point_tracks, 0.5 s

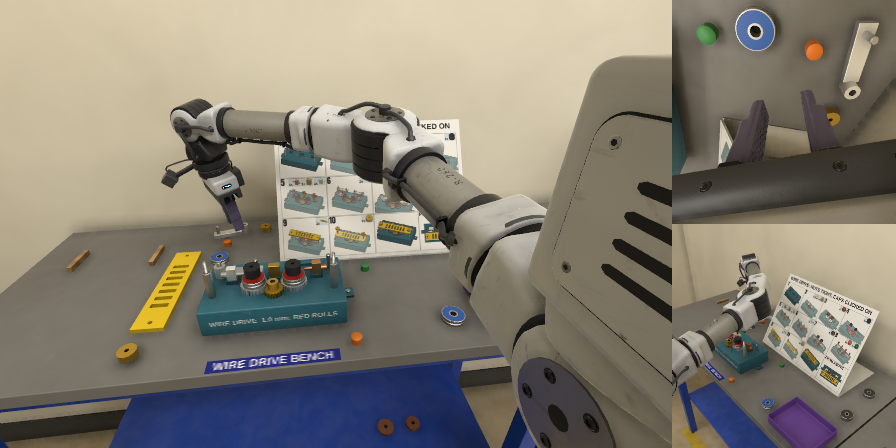R -223 -6 723, 15 82 56, -56 -39 73, 32. Base. Camera 412, -1 -88 -47
0: (214.6, 170.9, 0.656)
1: (238.1, 224.8, 0.704)
2: (230.1, 215.6, 0.742)
base: (0.000, 0.000, 0.000)

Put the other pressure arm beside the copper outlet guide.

0: (223.8, 169.7, 0.701)
1: (248.3, 213.5, 0.776)
2: (228.1, 211.5, 0.786)
